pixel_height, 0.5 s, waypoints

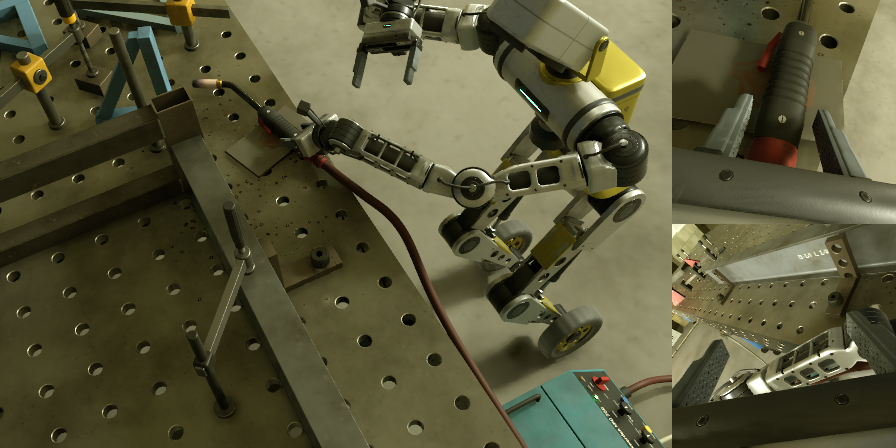R 28 1062 1113, -24 34 -91, -85 39 37, 110. L -176 1312 1202, -59 57 57, 71 3 71, 57. Camera 1354, -5 81 58, 100 6 0

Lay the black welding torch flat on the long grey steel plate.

R381078292 L302137096487500487539
